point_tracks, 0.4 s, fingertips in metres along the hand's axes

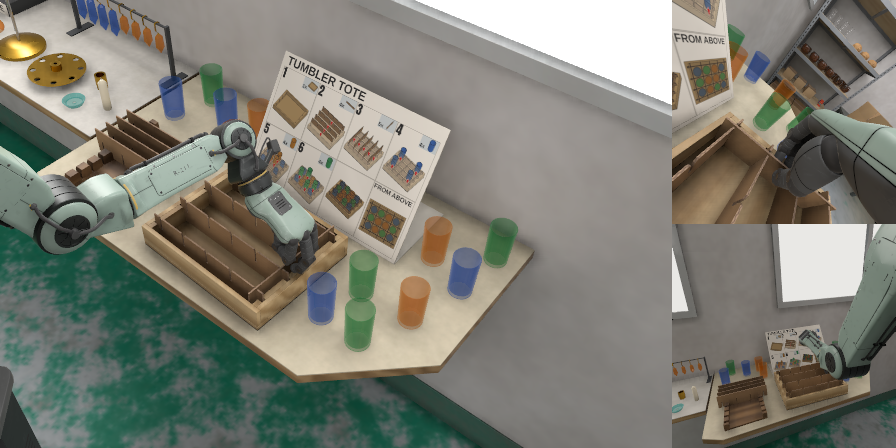R -83 67 1448, -2 76 65, 79 41 -46, 10, tips 19 41 149, 30 70 149, 7 70 150, -14 51 69. Base. Camera 1160, 3 -70 -72
0: (291.2, 209.7, 1.370)
1: (286.5, 254.0, 1.455)
2: (298.1, 260.6, 1.441)
3 thumb: (0.019, 0.041, 0.149)
4 index: (0.030, 0.070, 0.149)
5 middle: (0.007, 0.070, 0.150)
6 ring: (-0.014, 0.051, 0.069)
base: (0.000, 0.000, 0.000)

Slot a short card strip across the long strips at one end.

0: (290.2, 200.3, 1.355)
1: (283.6, 244.7, 1.441)
2: (298.2, 252.9, 1.425)
3 thumb: (0.020, 0.040, 0.149)
4 index: (0.031, 0.079, 0.150)
5 middle: (0.008, 0.072, 0.150)
6 ring: (-0.013, 0.048, 0.079)
